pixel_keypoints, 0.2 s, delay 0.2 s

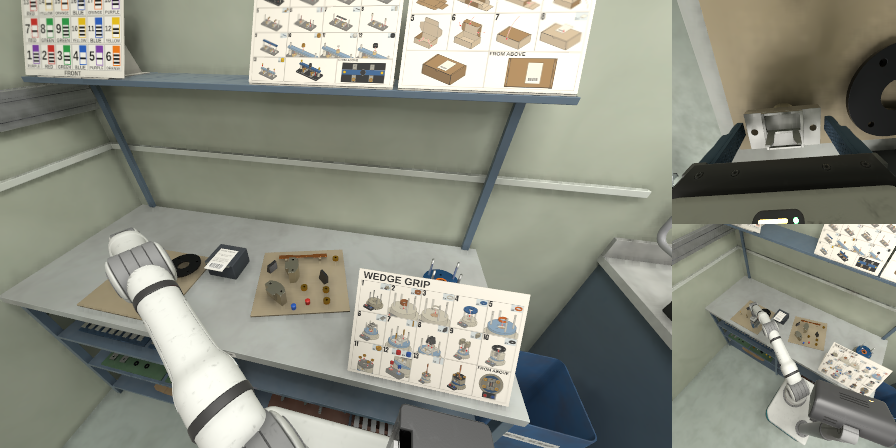R -625 235 917, 0 81 58, 22 -57 79, 106. Base. Head -77 36. Camera 780, 0 -81 -59

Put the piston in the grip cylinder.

R307562500310616511333583490 B500500500
